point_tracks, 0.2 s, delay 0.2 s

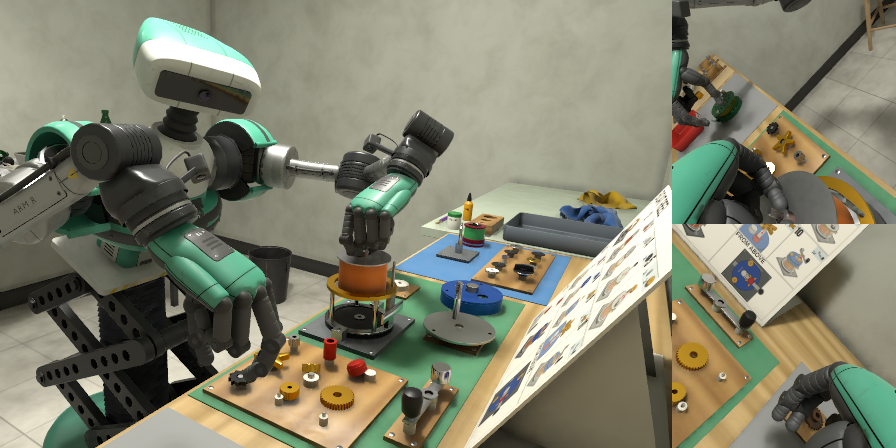R -104 131 482, -6 97 25, 96 12 -26, 38, tips 15 20 125, 24 74 125, 6 73 125, -10 40 66, -22 39 59. L 44 53 764, -9 97 23, 72 -10 69, 2, tips 18 -34 107, 18 -57 109, 6 -45 62, -10 -43 56, -22 -42 51. Base. Camera 356, 5 -97 -25
0: (229.6, 239.5, 0.452)
1: (203.2, 351.2, 0.490)
2: (256.4, 362.6, 0.475)
3: (0.015, 0.020, 0.125)
4: (0.024, 0.074, 0.125)
5: (0.006, 0.073, 0.125)
6: (-0.010, 0.040, 0.066)
7: (-0.022, 0.039, 0.059)
10: (371.2, 180.5, 0.736)
11: (367.9, 256.0, 0.771)
12: (358.4, 258.0, 0.756)
13: (0.018, -0.034, 0.107)
14: (0.018, -0.057, 0.109)
15: (0.006, -0.045, 0.062)
16: (-0.010, -0.043, 0.056)
17: (-0.022, -0.042, 0.051)
base: (0.000, 0.000, 0.000)

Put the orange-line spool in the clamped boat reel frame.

0: (229.4, 239.5, 0.452)
1: (202.9, 351.1, 0.490)
2: (256.4, 362.6, 0.475)
4: (0.023, 0.074, 0.125)
6: (-0.010, 0.040, 0.065)
7: (-0.021, 0.039, 0.059)
10: (368.9, 202.0, 0.746)
11: (365.4, 275.7, 0.780)
12: (356.7, 277.9, 0.766)
13: (0.020, -0.050, 0.098)
14: (0.022, -0.040, 0.098)
15: (0.006, -0.045, 0.063)
16: (-0.011, -0.043, 0.055)
